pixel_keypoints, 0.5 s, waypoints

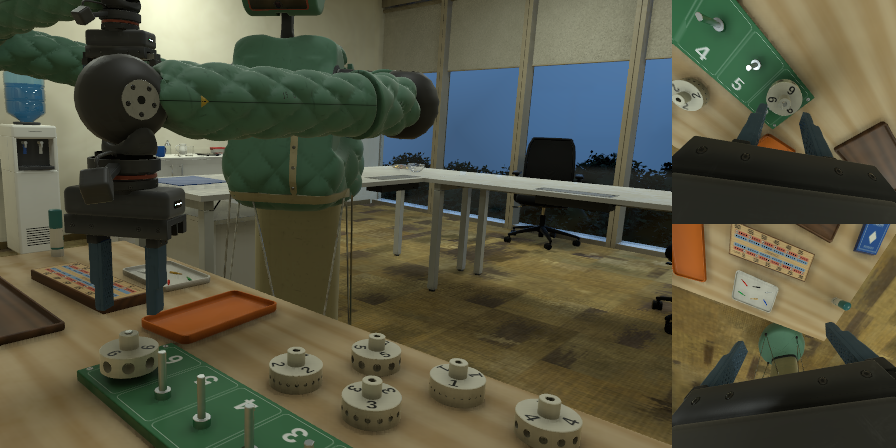R -386 -222 972, -4 98 18, -99 -6 14, 110. L -221 81 573, -4 98 18, -99 -6 14, 47. Camera 286, 4 -98 -18

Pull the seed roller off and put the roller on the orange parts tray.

R286213500322318500255314500 L289499504
